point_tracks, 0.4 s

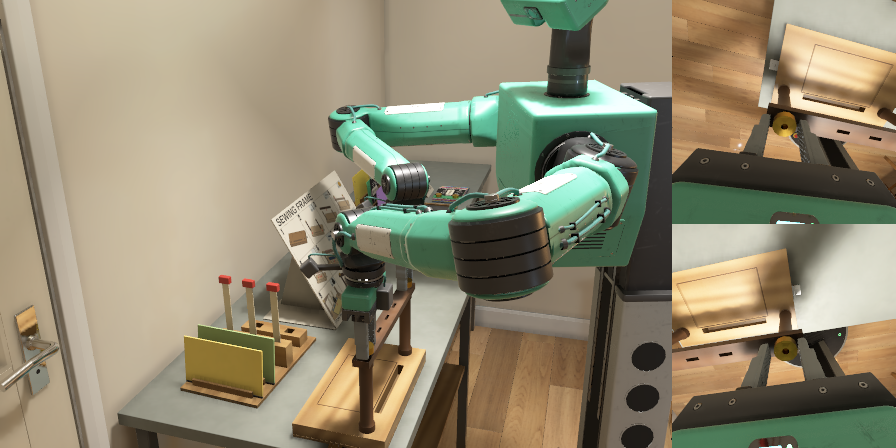R 140 114 1402, 3 94 34, 34 -33 88, 36. L 51 205 1166, 4 93 35, 29 -35 89, 36. Base. Camera 802, -3 -94 -35
0: (404.0, 223.7, 1.361)
1: (400.4, 284.6, 1.377)
2: (407.2, 273.5, 1.427)
10: (363.1, 279.8, 1.124)
11: (369.2, 335.7, 1.191)
12: (360.7, 352.5, 1.141)
base: (0.000, 0.000, 0.000)

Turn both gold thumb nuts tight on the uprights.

0: (403.6, 223.5, 1.361)
1: (412.2, 283.6, 1.380)
2: (395.3, 274.2, 1.425)
10: (362.1, 279.4, 1.124)
11: (354.7, 337.0, 1.188)
12: (374.6, 350.4, 1.144)
